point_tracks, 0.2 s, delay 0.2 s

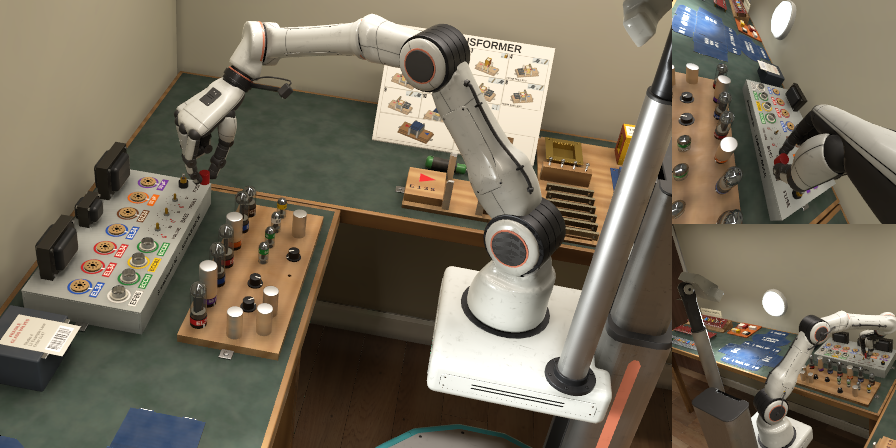R -270 -106 1840, -11 83 55, -77 28 -57, 3, tips 20 53 176, 22 89 177, 9 64 89, -14 61 80, -31 60 72. Base. Camera 1152, 9 -81 -58
0: (207.6, 120.8, 1.774)
1: (210.5, 170.8, 1.846)
2: (201.2, 173.4, 1.833)
3: (0.020, 0.053, 0.176)
4: (0.022, 0.089, 0.177)
5: (0.009, 0.064, 0.089)
6: (-0.014, 0.061, 0.080)
7: (-0.031, 0.060, 0.072)
base: (0.000, 0.000, 0.000)

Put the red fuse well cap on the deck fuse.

0: (188.8, 106.2, 1.828)
1: (191.5, 155.4, 1.900)
2: (183.3, 157.6, 1.888)
3: (0.021, 0.069, 0.171)
4: (0.024, 0.074, 0.173)
5: (0.009, 0.064, 0.090)
7: (-0.030, 0.059, 0.073)
